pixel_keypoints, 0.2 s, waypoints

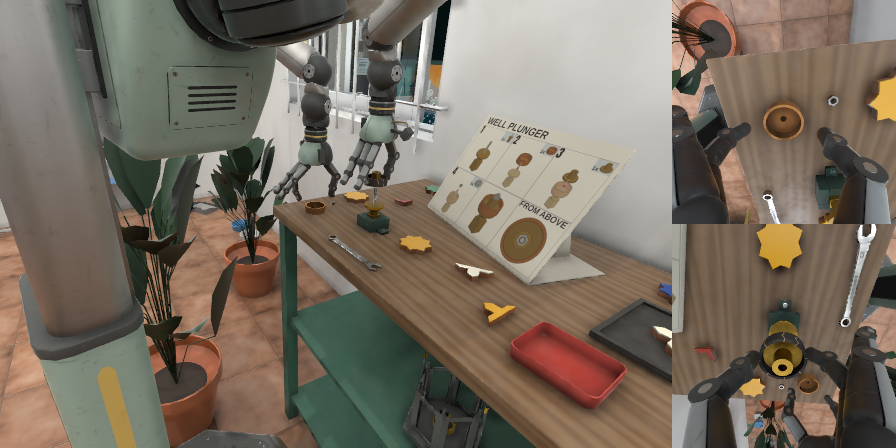R 99 -116 904, -3 91 42, -76 25 -60, 50, tips 0 -36 145, 23 84 143, 0 31 147, -23 84 143. L -57 -84 1028, -3 91 41, 93 -13 35, 76, tips 0 48 145, 23 -102 129, 0 -46 147, -23 -103 129. Base. Camera 401, 4 -91 -41

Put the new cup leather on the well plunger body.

R546354489550427484534432495t500508499i500504497m500486497r500504497 L479396503493457501463462504t500496498i500500501m500504497r500499500 B500500500
